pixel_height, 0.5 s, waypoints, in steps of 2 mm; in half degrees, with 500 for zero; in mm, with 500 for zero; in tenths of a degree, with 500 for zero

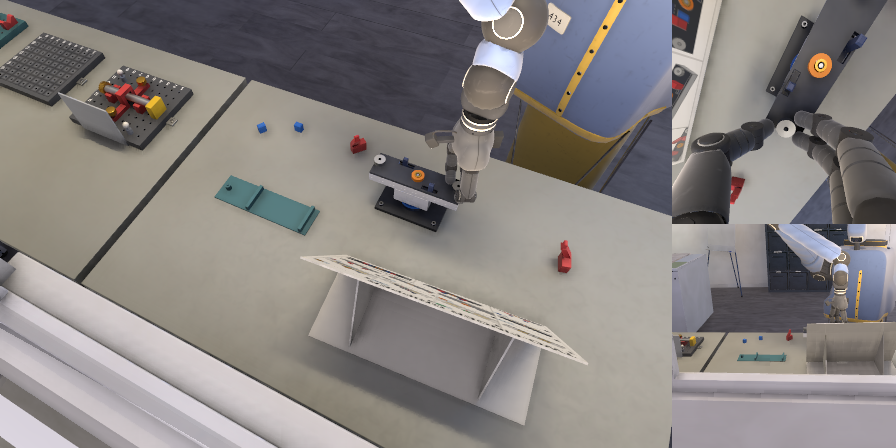R 204 776 558, -1 100 0, 5 0 100, 24, tips 0 -24 177, 15 23 178, -15 22 178. Base. Camera 1746, -5 85 52, 100 6 0

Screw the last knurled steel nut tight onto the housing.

R459184485501391500501t500500500i500500500m500501500 B500500500
